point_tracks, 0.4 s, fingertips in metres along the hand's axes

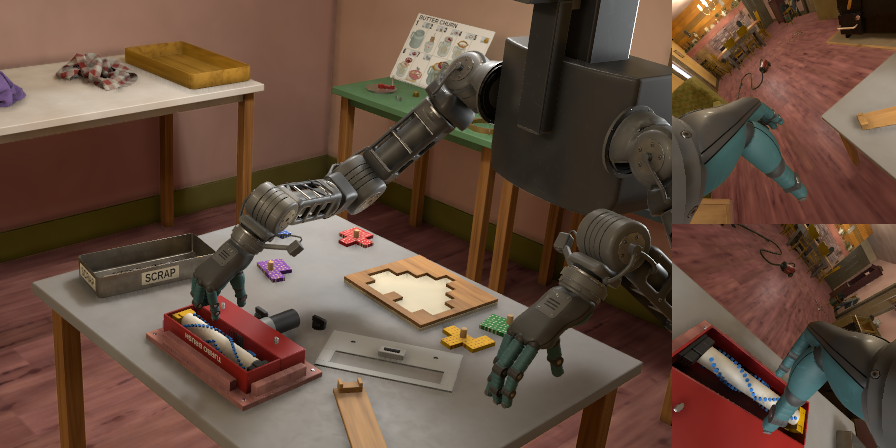R -222 164 1710, -21 83 52, -72 22 -65, 49, tips 11 -19 120, 18 45 124, 6 44 75, -10 40 66. L 260 212 1284, -6 92 39, 84 -16 51, 96, tips 15 12 123, 21 -106 124, 4 -106 125, -13 -107 122. Base. Camera 947, 6 -92 -39
0: (222.8, 259.5, 1.648)
1: (228.0, 307.8, 1.733)
2: (197.5, 318.5, 1.688)
3 thumb: (0.011, -0.019, 0.120)
4 index: (0.018, 0.045, 0.124)
5 middle: (0.006, 0.044, 0.075)
6 ring: (-0.010, 0.040, 0.066)
10: (538.3, 300.6, 1.236)
11: (556.1, 368.0, 1.313)
12: (493.3, 389.2, 1.254)
13 thumb: (0.015, 0.012, 0.123)
14 index: (0.021, -0.106, 0.124)
15 middle: (0.004, -0.106, 0.125)
16 ring: (-0.013, -0.107, 0.122)
base: (0.000, 0.000, 0.000)

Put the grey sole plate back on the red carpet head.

0: (237.4, 252.9, 1.651)
1: (242.0, 301.6, 1.735)
2: (212.6, 313.1, 1.688)
4 index: (0.017, 0.049, 0.125)
5 middle: (0.006, 0.043, 0.075)
10: (538.4, 300.5, 1.236)
11: (556.1, 367.9, 1.314)
12: (493.4, 389.2, 1.254)
